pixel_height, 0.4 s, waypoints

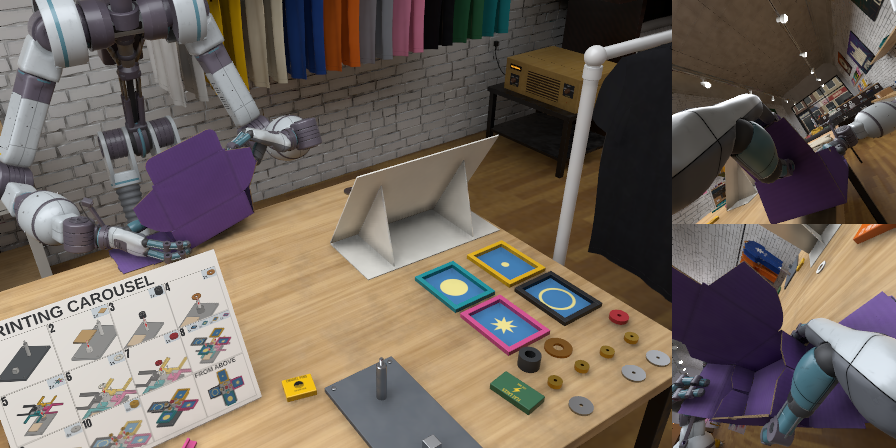R -473 864 1427, 82 1 57, 55 21 -81, 119, tips 20 -25 144, 30 143 144, 9 146 144. L -313 751 1556, -61 55 -57, 40 83 38, 30, tips 20 -32 153, 29 -83 155, 6 -83 154. Base. Camera 907, -2 52 85, 100 4 0

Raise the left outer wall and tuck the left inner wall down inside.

R175228037502499492500t497501500i500498500m498500500 L228178132513514485498t502498500m500500500 B500500500
